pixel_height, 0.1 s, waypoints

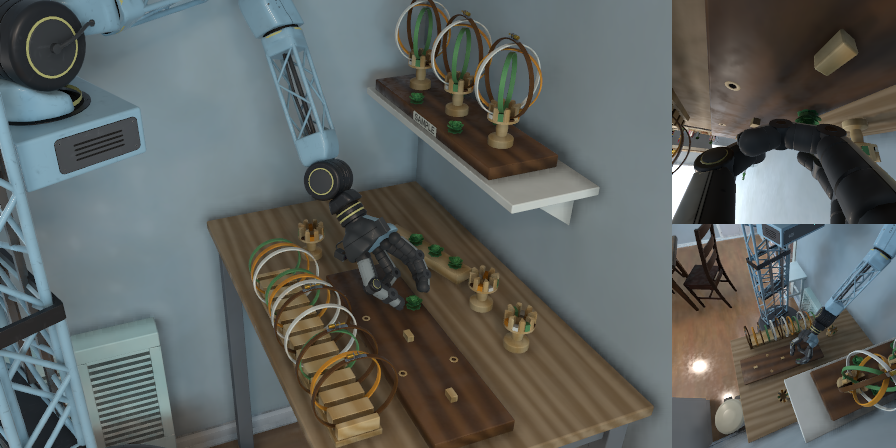R 133 874 1185, 54 68 -50, 65 4 76, 54, tips 0 -23 176, 30 -25 119, 0 55 178, -30 31 178. Base. Camera 949, 0 51 86, 100 0 0

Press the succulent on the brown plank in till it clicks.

R396298073500500500501t500500500i500500500m500500500r500500500 B500500500
